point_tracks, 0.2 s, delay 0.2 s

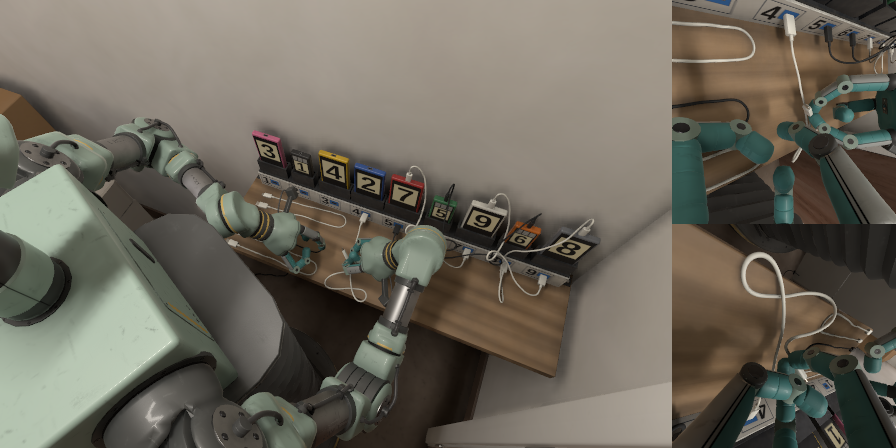R 41 92 938, -50 19 84, -77 -55 -33, 18, tips 0 28 101, 3 12 142, -8 7 143. L -39 51 930, 71 29 64, 70 -38 -61, 10, tips 0 0 147, 16 -10 108, -17 -10 109. Base. Camera 1705, -5 -48 -88
0: (383.7, 256.6, 0.836)
1: (358.6, 266.8, 0.944)
2: (346.5, 258.5, 0.931)
3: (0.000, 0.028, 0.101)
4: (0.003, 0.012, 0.142)
5: (-0.008, 0.007, 0.143)
10: (276.4, 230.6, 0.854)
11: (322.7, 242.7, 0.921)
12: (314.0, 247.3, 0.939)
13: (0.000, 0.000, 0.147)
14: (0.016, -0.010, 0.108)
15: (-0.017, -0.010, 0.109)
base: (0.000, 0.000, 0.000)

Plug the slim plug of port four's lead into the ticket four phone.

0: (383.3, 256.3, 0.836)
1: (357.7, 266.1, 0.943)
2: (346.7, 258.6, 0.932)
3: (0.000, 0.028, 0.102)
4: (-0.002, 0.009, 0.139)
5: (-0.001, 0.008, 0.140)
10: (263.5, 221.5, 0.860)
11: (310.5, 234.2, 0.927)
12: (302.0, 238.9, 0.945)
14: (0.016, -0.010, 0.109)
15: (-0.017, -0.010, 0.108)
